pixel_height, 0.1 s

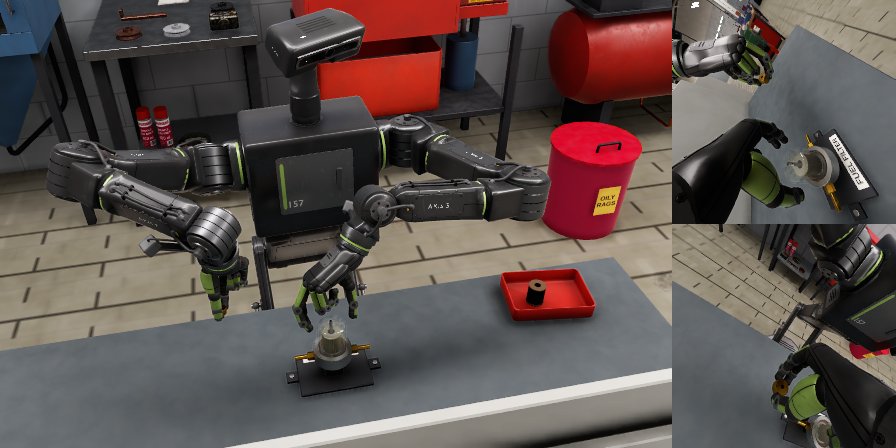R -237 785 808, -4 97 -22, -10 22 97, 17, tips 15 30 124, 24 62 125, 6 62 125, -10 43 56, -22 42 51. L -41 821 814, 10 94 -32, 96 0 29, 69, tips 15 -4 125, 24 -88 126, 6 -88 126, -10 -41 61, -22 -40 55. Base. Camera 967, -2 60 80, 100 4 0

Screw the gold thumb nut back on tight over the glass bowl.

R242305185504482501485t501514496i499492498m500494498r500500500l500500501 L332300186499487504499t500499500i500500500m500499500r500500502l501500501
